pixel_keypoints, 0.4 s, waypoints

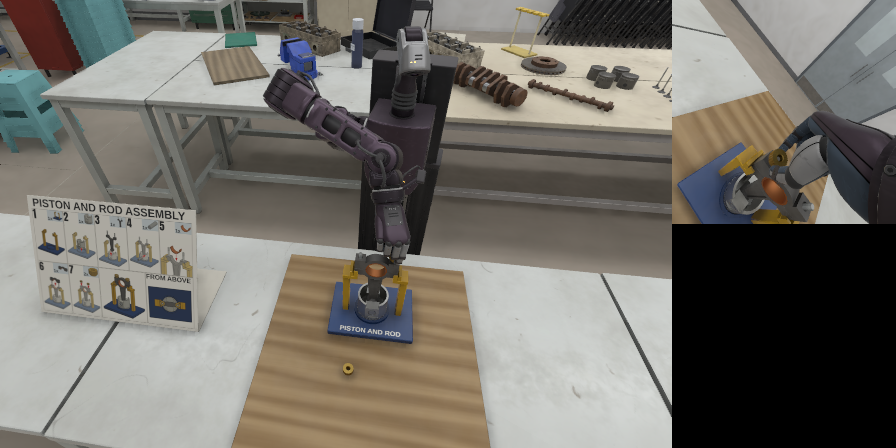R 123 65 753, 1 73 69, 15 68 -72, 9, tips 11 23 104, 13 54 105, 5 37 57, -9 33 51, -18 33 46. Base. Camera 789, 0 -74 -68

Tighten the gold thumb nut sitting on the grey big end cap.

R564480501560540494556549506t502506499i501494499m500500498r500500498l500501498 B500500500
